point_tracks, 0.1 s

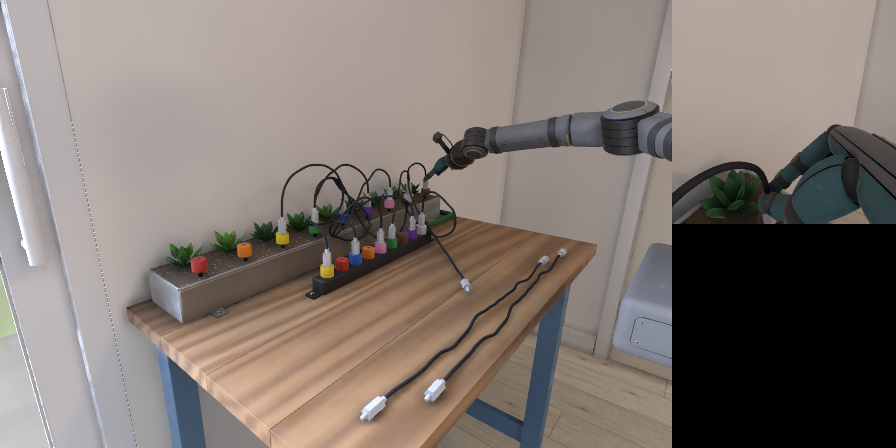R 273 -138 1183, -61 56 56, 47 -32 82, 0, tips 15 29 105, 15 43 105, 5 38 53. Base. Camera 354, -1 -95 -30
0: (459.2, 149.4, 1.115)
1: (426.5, 177.2, 1.175)
2: (428.4, 175.6, 1.191)
3: (0.015, 0.029, 0.105)
4: (0.015, 0.043, 0.105)
5: (0.005, 0.038, 0.053)
base: (0.000, 0.000, 0.000)

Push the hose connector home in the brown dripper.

0: (458.0, 153.1, 1.121)
1: (425.7, 180.9, 1.179)
2: (427.6, 179.4, 1.196)
3: (0.015, 0.049, 0.097)
4: (0.017, 0.025, 0.096)
